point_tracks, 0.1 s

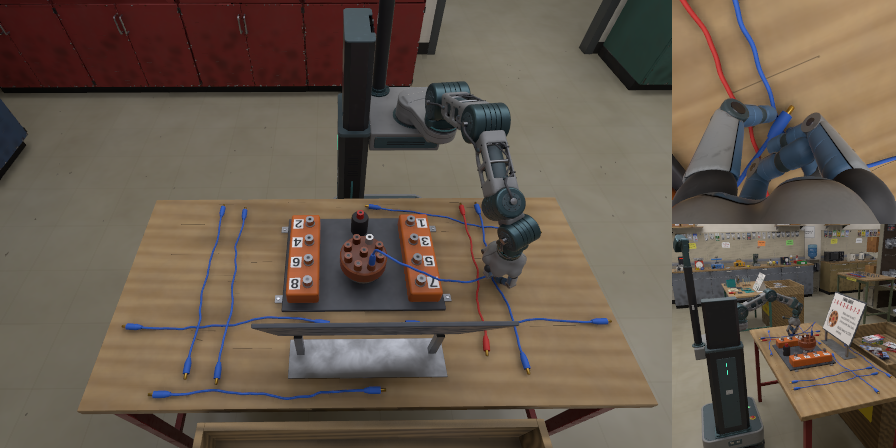R 470 146 1120, 16 48 86, 41 76 -50, 24, tips 0 -27 157, -15 0 130, 0 16 157, 23 0 97. Base. Camera 990, 0 -62 -78
0: (504.2, 256.1, 1.017)
1: (490.4, 266.7, 1.131)
2: (499.7, 279.0, 1.109)
3: (0.000, -0.027, 0.157)
4: (-0.015, 0.000, 0.130)
5: (0.000, 0.016, 0.157)
6: (0.023, 0.000, 0.097)
base: (0.000, 0.000, 0.000)

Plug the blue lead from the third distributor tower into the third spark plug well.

0: (504.1, 256.1, 1.017)
1: (490.4, 266.7, 1.131)
2: (499.7, 279.0, 1.109)
4: (-0.017, 0.000, 0.127)
6: (0.023, 0.000, 0.099)
